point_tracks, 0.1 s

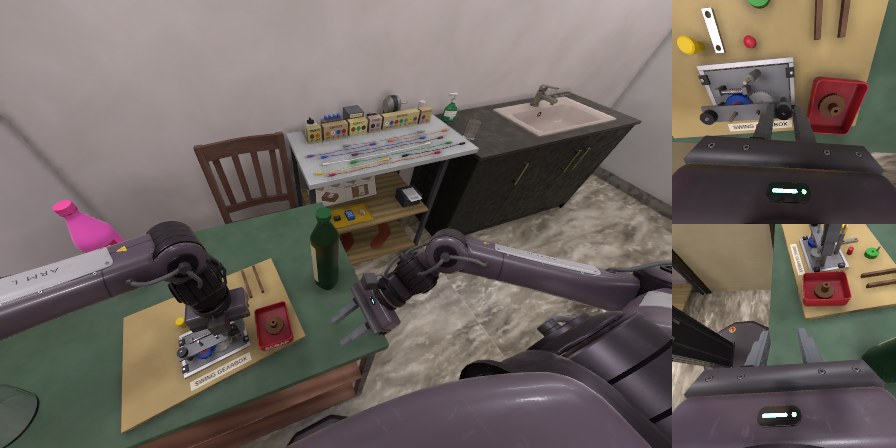R 13 233 570, -71 66 27, -39 -68 62, 40. L -237 237 592, 0 68 73, 95 -23 21, 27. Base. Camera 668, 0 -68 -73
0: (382.1, 297.1, 0.537)
1: (346.7, 341.7, 0.551)
2: (335.7, 316.3, 0.588)
10: (213.7, 302.8, 0.504)
11: (242.1, 323.4, 0.597)
12: (221.1, 329.8, 0.587)
base: (0.000, 0.000, 0.000)

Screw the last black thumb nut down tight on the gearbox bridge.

0: (382.1, 297.1, 0.537)
1: (346.7, 341.7, 0.551)
2: (335.6, 316.3, 0.588)
10: (213.2, 302.7, 0.504)
11: (237.7, 323.3, 0.597)
12: (224.8, 329.9, 0.587)
